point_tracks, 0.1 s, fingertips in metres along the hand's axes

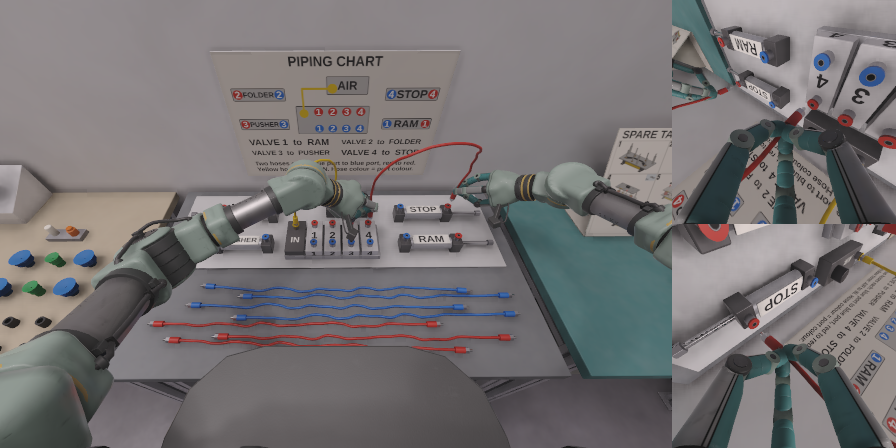R 337 -91 771, -56 -6 83, -44 -82 -35, 0, tips 0 -3 144, 7 2 148, -7 2 148. L 84 -43 730, 61 13 78, -54 79 28, 0, tips 0 4 143, 7 -1 147, -7 -2 146. Base. Head 0 50. Camera 671, 0 -64 -77
0: (506.0, 187.7, 0.672)
1: (460.4, 192.8, 0.775)
2: (458.3, 186.4, 0.768)
3 thumb: (0.000, -0.003, 0.144)
4 index: (0.007, 0.002, 0.148)
5 middle: (-0.007, 0.002, 0.148)
10: (340.0, 196.6, 0.637)
11: (365.6, 209.5, 0.733)
12: (370.0, 203.2, 0.728)
13 thumb: (0.000, 0.004, 0.143)
14 index: (0.007, -0.001, 0.147)
15 middle: (-0.007, -0.002, 0.146)
base: (0.000, 0.000, 0.000)
head: (0.000, 0.874)

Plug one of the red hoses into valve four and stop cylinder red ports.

0: (506.3, 188.2, 0.674)
1: (462.7, 201.7, 0.783)
2: (456.0, 181.6, 0.763)
3 thumb: (0.000, 0.019, 0.128)
4 index: (-0.030, -0.017, 0.112)
5 middle: (0.030, -0.017, 0.113)
10: (339.2, 197.4, 0.641)
11: (360.0, 216.7, 0.743)
12: (372.8, 199.0, 0.728)
13 thumb: (0.000, -0.016, 0.129)
14 index: (-0.028, 0.016, 0.114)
15 middle: (0.027, 0.016, 0.115)
